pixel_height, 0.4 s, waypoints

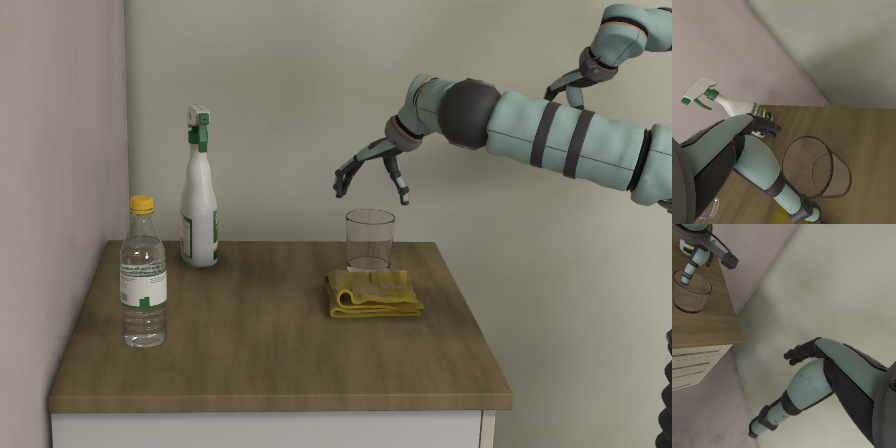R 395 381 1764, 0 100 0, -59 0 81, 81, tips 13 -10 103, 18 89 104, 3 90 105. L 78 497 1713, 0 100 0, 91 0 -41, 81, tips 13 17 99, 18 -96 100, 3 -96 102. Camera 627, 1 30 95, 100 -3 0

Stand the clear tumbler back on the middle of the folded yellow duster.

R561128246500500500500 L370226077t500501501i500500500m500500500
